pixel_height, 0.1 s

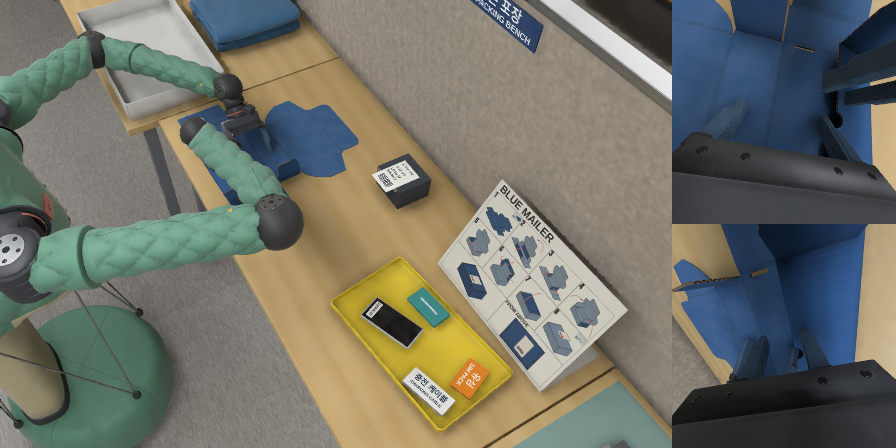R -272 1375 1273, 43 87 26, -74 50 -45, 44. L -239 1403 1342, 33 76 -57, -87 0 -50, 99. Base. Camera 1421, 1 79 61, 100 -1 0

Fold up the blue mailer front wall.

R238166036500500500502 L252156008501500501501 B500500500
